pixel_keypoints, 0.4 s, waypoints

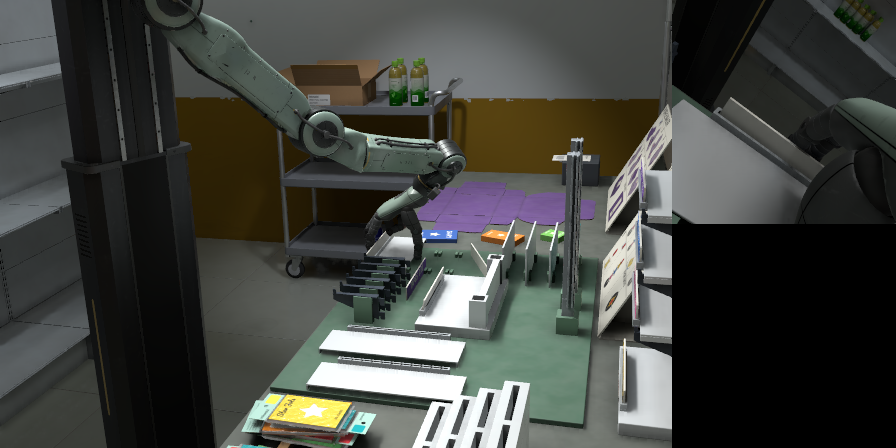R 144 66 2029, 4 95 31, -95 -6 32, 89, tips 19 3 149, 31 111 150, 9 112 150, -13 52 67. Base. Camera 705, -5 -95 -30

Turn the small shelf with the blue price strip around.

R557468500581542499535537500t500499500i500501500m500501500r500499501 B500500500
